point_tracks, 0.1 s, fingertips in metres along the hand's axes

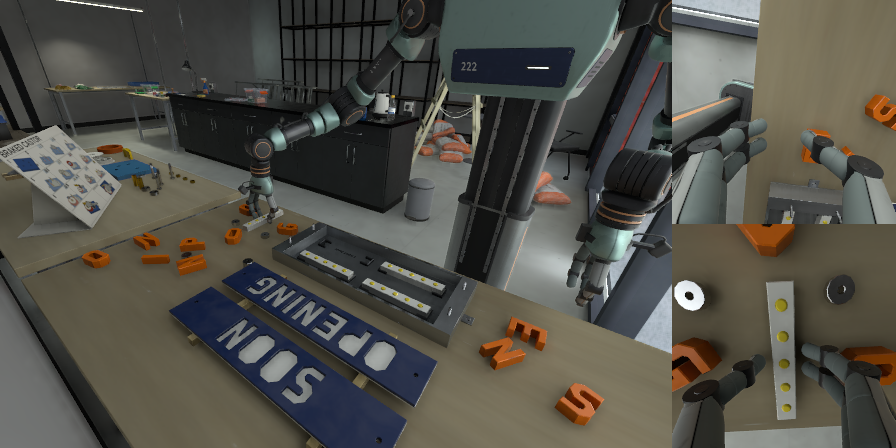R -245 -25 1020, -6 88 48, -82 -32 48, 39, tips 0 -29 145, 12 28 147, -12 27 147. L 475 128 587, -2 89 46, -51 39 -77, 36, tips 0 27 145, 12 -26 147, -12 -26 147. Base. Camera 479, 3 -89 -46
0: (260.3, 181.9, 0.962)
1: (268.7, 218.2, 1.006)
2: (256.3, 212.8, 1.034)
3 thumb: (0.000, -0.029, 0.145)
4 index: (0.012, 0.028, 0.147)
5 middle: (-0.012, 0.027, 0.147)
10: (607.3, 235.4, 0.531)
11: (581.7, 297.4, 0.565)
12: (578.4, 281.2, 0.609)
13 thumb: (0.000, 0.027, 0.145)
14 index: (0.012, -0.026, 0.147)
15 middle: (-0.012, -0.026, 0.147)
base: (0.000, 0.000, 0.000)

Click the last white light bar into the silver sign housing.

0: (260.4, 182.7, 0.964)
1: (268.8, 218.8, 1.007)
2: (256.4, 213.4, 1.036)
3 thumb: (0.000, -0.029, 0.146)
10: (607.3, 235.5, 0.531)
11: (581.7, 297.4, 0.565)
12: (578.3, 281.2, 0.608)
